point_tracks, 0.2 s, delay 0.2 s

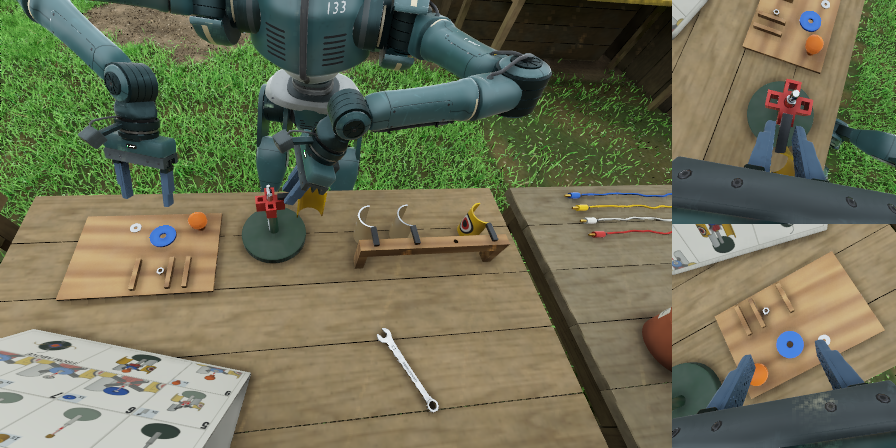R -376 -57 626, -16 86 48, -98 -20 2, 74. L -93 -62 632, -55 53 65, -19 -83 52, 22. Base. Camera 1462, 10 -54 -84
0: (138.5, 134.7, 0.568)
1: (169.6, 199.3, 0.625)
2: (124.2, 190.0, 0.627)
10: (319.7, 151.7, 0.555)
11: (288.0, 184.2, 0.643)
12: (290.3, 200.3, 0.621)
base: (0.000, 0.000, 0.000)

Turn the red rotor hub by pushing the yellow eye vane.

10: (322.1, 158.3, 0.546)
11: (289.8, 187.2, 0.639)
12: (292.6, 209.4, 0.610)
